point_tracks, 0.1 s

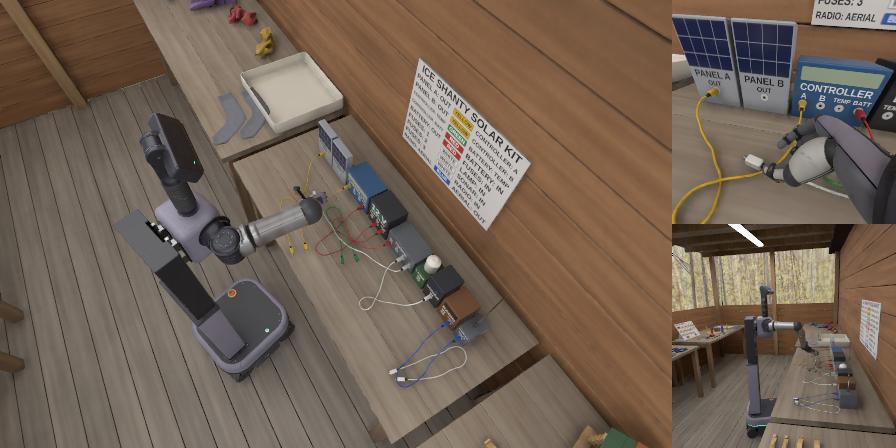R -87 -131 1816, -23 -19 95, 95 -27 18, 15, tips 12 20 105, 13 58 106, 5 37 62, -8 34 55. Base. Camera 2340, 1 -52 -86
0: (321.0, 197.5, 1.701)
1: (312.1, 195.0, 1.813)
2: (319.4, 193.0, 1.819)
3: (0.012, 0.020, 0.105)
4: (0.013, 0.058, 0.106)
5: (0.005, 0.037, 0.062)
6: (-0.008, 0.034, 0.055)
base: (0.000, 0.000, 0.000)

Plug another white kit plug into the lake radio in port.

0: (320.3, 196.6, 1.710)
1: (311.6, 194.1, 1.821)
2: (318.6, 192.3, 1.827)
3: (0.012, 0.022, 0.105)
4: (0.013, 0.057, 0.106)
5: (0.005, 0.036, 0.062)
